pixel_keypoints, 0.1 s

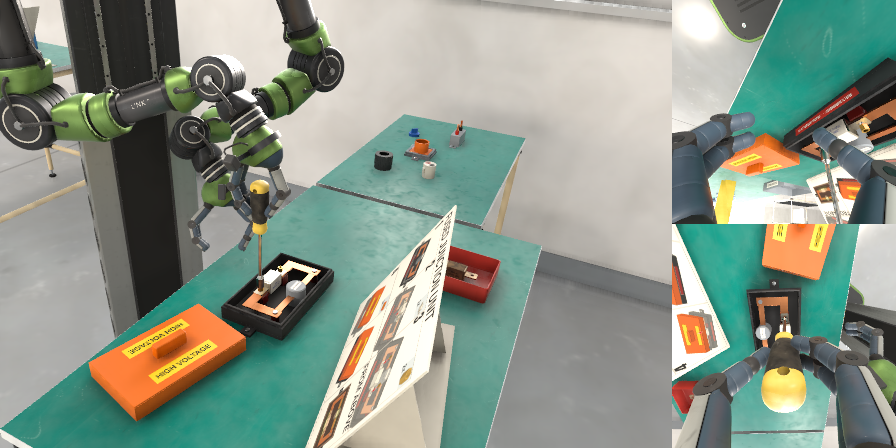R -140 -30 972, -5 87 50, -92 -23 30, 22, tips 0 -21 145, 12 16 146, -12 20 145. L -235 48 1119, -3 100 10, 100 2 9, 59, tips 0 39 137, 12 -38 138, -12 -37 138. Base. Camera 685, 6 -87 -49

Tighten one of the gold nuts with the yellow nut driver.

R420383503426479500418471506t500527488i500478490m500477491 L388447500405533500370533500t500500500i500500500m500499500 B500500500
